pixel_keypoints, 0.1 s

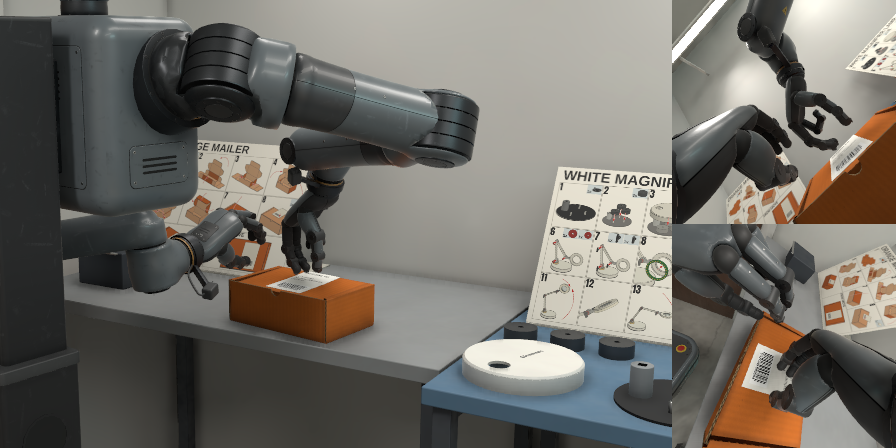R -48 69 1666, 15 99 4, -60 6 80, 31, tips 17 23 123, 26 71 125, 6 71 125, -13 40 67. L -148 42 1653, 39 33 86, -42 89 -15, 26, tips 16 -25 124, 25 -68 125, 6 -68 125, -13 -41 66. Base. Camera 494, 1 -98 -19

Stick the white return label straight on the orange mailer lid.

R456459494474562495459563493t500500500i500500500m500500500r500500501 L361485516390539515402499515t500500500i500501500m500500500r500500500 B500500500
